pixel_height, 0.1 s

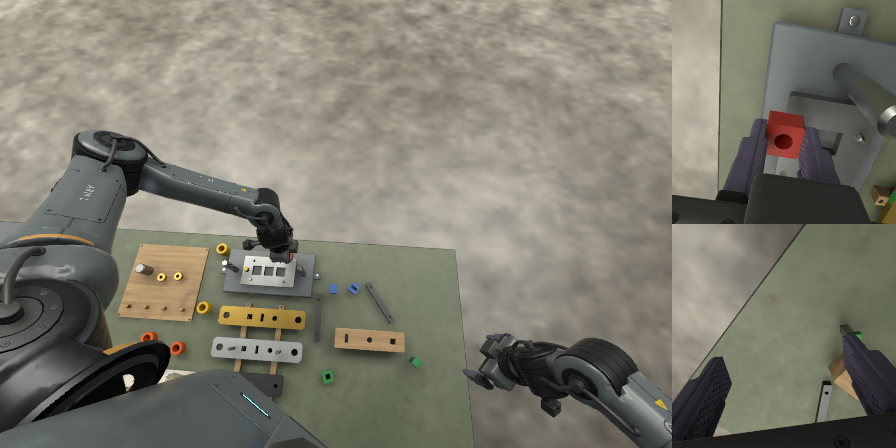R 355 728 -65, 0 100 0, -69 0 -72, 94. L -158 850 226, 0 100 0, -8 0 -100, 29. Base. Camera 940, 0 93 36, 100 0 0

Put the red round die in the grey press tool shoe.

R481356212500500500500 L279264086500498500471 B500500500
